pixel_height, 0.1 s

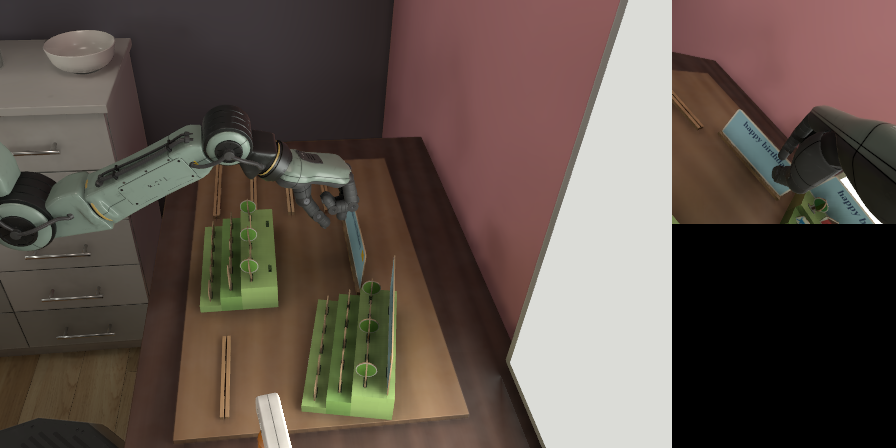R 12 660 843, 24 97 1, 91 -23 35, 3, tips 20 40 148, 21 72 150, 8 53 89, -13 49 80. Base. Camera 797, 2 63 78, 100 -3 0

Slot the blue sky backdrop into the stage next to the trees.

R342211137502516503500t500499500i500500500m500500500r500500499 B500500500
